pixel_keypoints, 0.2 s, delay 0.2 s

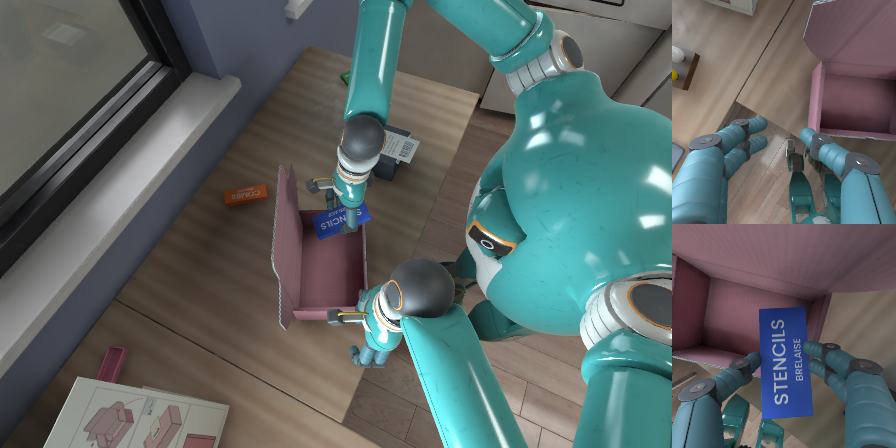R 8 -18 792, -15 51 85, -28 -84 46, 47, tips 0 -33 145, 12 29 146, -12 34 147. L 42 182 617, -23 46 86, -4 -88 47, 36, tips 0 27 146, 12 -26 147, -12 -26 146. Base. Camera 824, -4 -47 -88

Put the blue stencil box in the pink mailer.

R506511442496569456495533450t500510498i500496499m500487497 L548634501523639499525685503t500500500i500500500m500501500 B500500500
